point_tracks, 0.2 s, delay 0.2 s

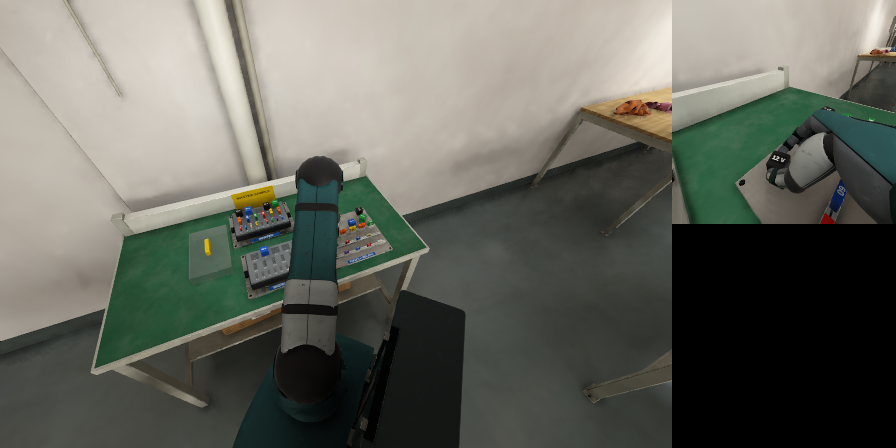R -55 -10 1089, -48 18 86, 70 -52 50, 13, tips 15 26 124, 15 65 125, 7 44 69. Base. Head -68 46. Camera 1618, 0 -69 -72
0: (335.6, 215.1, 0.986)
1: (319.5, 222.7, 1.080)
2: (325.0, 218.8, 1.097)
3: (0.015, 0.026, 0.124)
4: (0.015, 0.065, 0.125)
5: (0.007, 0.044, 0.069)
base: (0.000, 0.000, 0.000)
head: (-1.184, 0.804)

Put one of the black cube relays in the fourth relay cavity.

0: (334.8, 212.6, 0.987)
1: (320.5, 222.0, 1.084)
2: (323.7, 219.5, 1.095)
3: (0.016, 0.033, 0.122)
4: (0.016, 0.058, 0.124)
5: (0.007, 0.044, 0.065)
head: (-1.182, 0.804)
